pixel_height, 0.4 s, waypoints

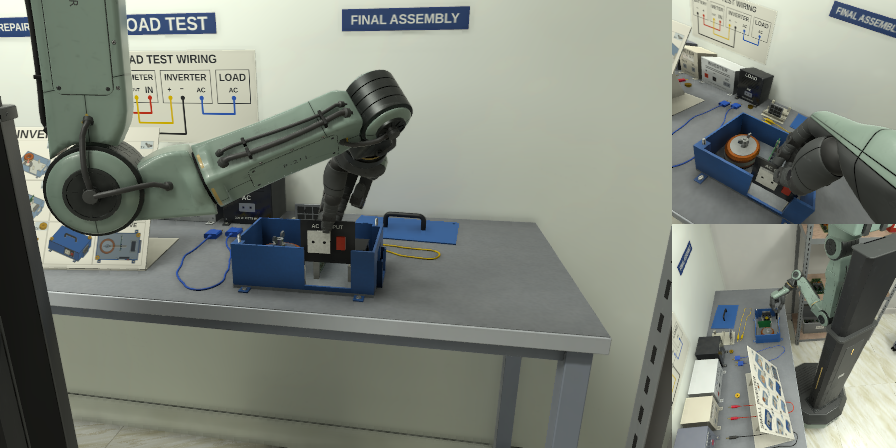R -13 247 800, -28 95 15, 15 -11 98, 0, tips 19 47 149, 30 65 149, 8 63 150, -14 52 68. Base. Camera 381, 0 30 95, 100 0 0

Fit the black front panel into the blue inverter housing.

R328225123500500500501t501519493i499492497m499490495r500500500 B500500500
